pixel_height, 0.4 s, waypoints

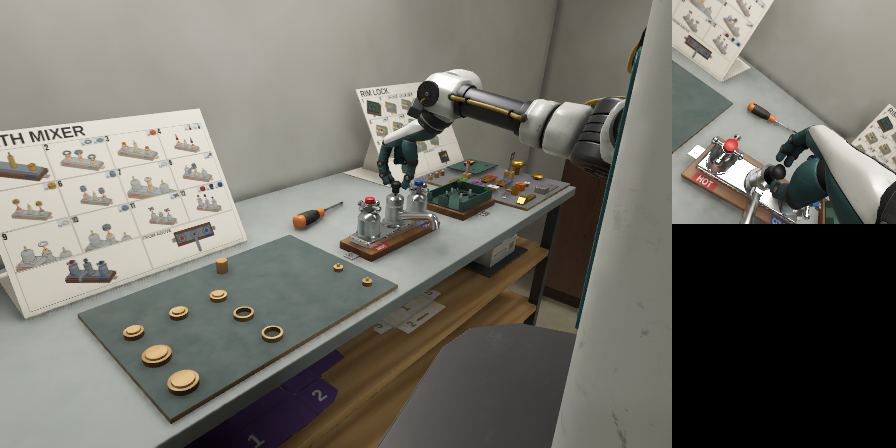R 135 299 938, -3 100 -1, -72 -1 70, 26, tips 15 26 125, 24 67 126, 6 67 126, -10 40 64, -22 40 57. Base. Camera 434, 1 39 92, 100 -2 0

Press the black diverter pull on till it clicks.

R396171153500500500503t500498500i500503500m500503500r500500502l501500502 B500500500
